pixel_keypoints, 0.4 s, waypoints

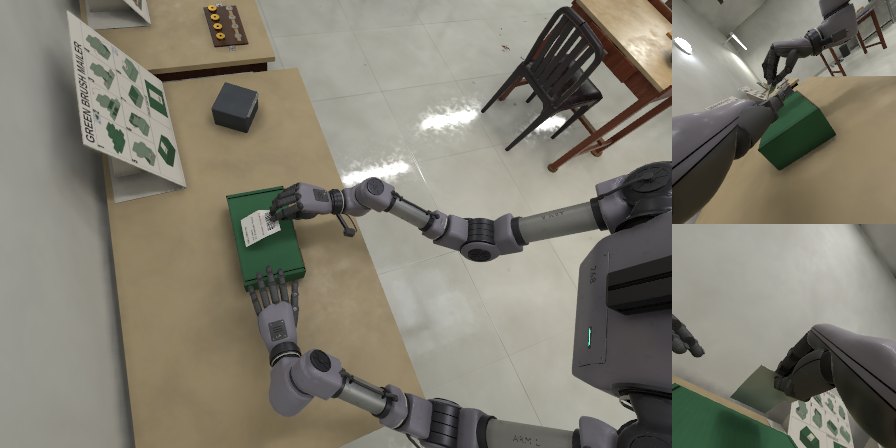R -146 -18 824, -92 32 21, -32 -31 -90, 0, tips 15 41 124, 21 52 126, 5 54 125, -11 49 120, -28 48 110. L -134 209 823, -24 0 97, 19 98 5, 29, tips 55 -104 75, 30 -141 100, 5 -153 102, -20 -145 97, -44 -120 88. Base. Camera 1718, 17 -39 -91

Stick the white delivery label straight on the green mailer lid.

R485463501443491505438486497t502511496i499492497m500496498r500501500l500501500 L444643511440642506436610507i500498496m500500500r500500500l500498497 B500500500
